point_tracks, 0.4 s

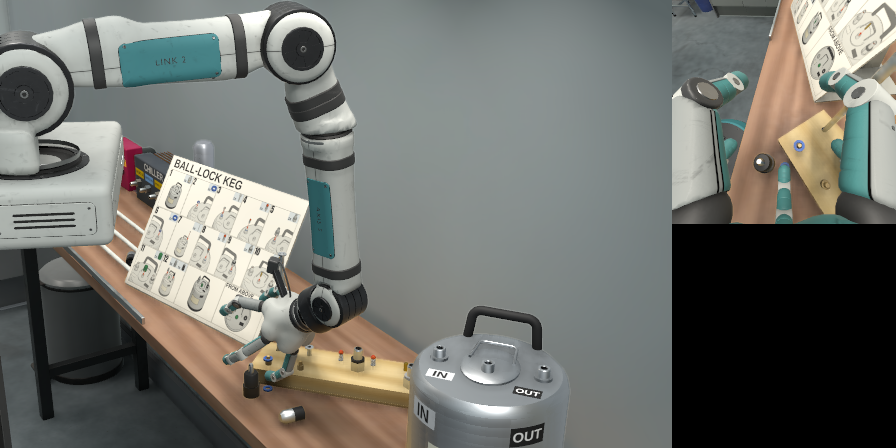R -138 196 1602, -57 31 76, 72 64 27, 127, tips 0 -72 147, 68 -22 147, 42 58 147, -42 58 147, -68 -22 147. Base. Camera 859, 2 -93 -36
0: (292.8, 318.6, 1.511)
1: (224.9, 308.6, 1.582)
2: (287.1, 359.8, 1.623)
3: (0.000, -0.072, 0.147)
4: (0.068, -0.022, 0.147)
5: (0.042, 0.058, 0.147)
6: (-0.042, 0.058, 0.147)
7: (-0.068, -0.022, 0.147)
base: (0.000, 0.000, 0.000)

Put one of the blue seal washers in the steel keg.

0: (290.3, 327.6, 1.522)
1: (223.1, 317.2, 1.593)
2: (285.0, 367.9, 1.633)
4: (0.067, -0.022, 0.147)
5: (0.042, 0.059, 0.147)
6: (-0.042, 0.059, 0.147)
